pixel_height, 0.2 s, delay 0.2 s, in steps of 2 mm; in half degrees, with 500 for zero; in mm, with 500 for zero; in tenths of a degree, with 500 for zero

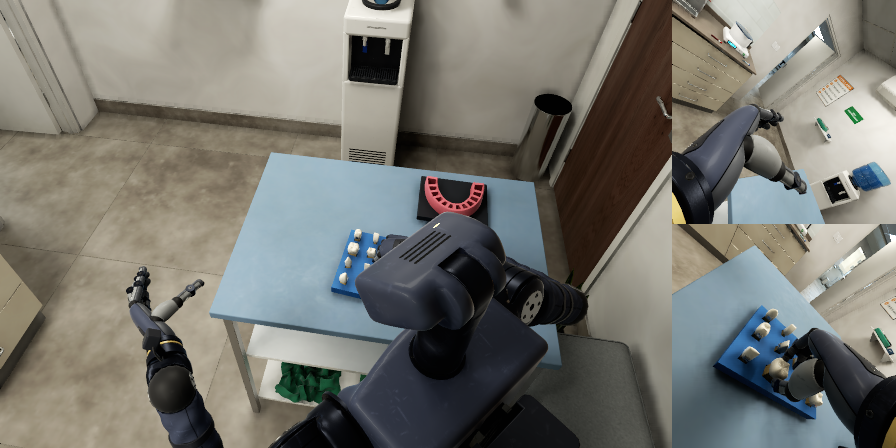R 149 1096 804, -9 98 15, -95 -12 27, 14, tips 15 26 124, 15 68 125, 6 44 71, -10 40 63, -21 39 56. L -312 769 536, 25 5 97, 97 -5 -25, 96, tips 15 12 123, 21 -106 124, 4 -106 125, -13 -107 122, -28 -104 102. Base. Camera 1997, 1 75 66, 100 -1 0

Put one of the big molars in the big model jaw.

R392252475500511500486t501519495i502482495m500500496r500500496l500500498 L169278614
